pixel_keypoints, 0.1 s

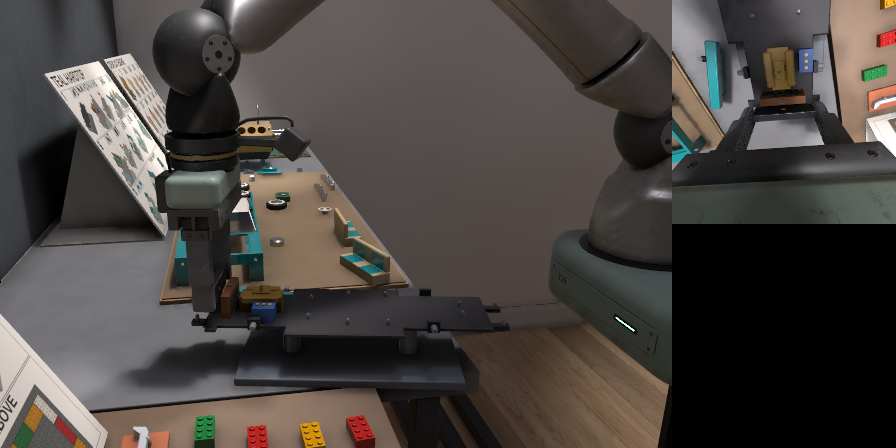R -124 59 619, 0 95 30, -3 30 -95, 69. Base. Camera 323, 0 -95 -30

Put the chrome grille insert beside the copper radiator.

R370419504386570496369616513
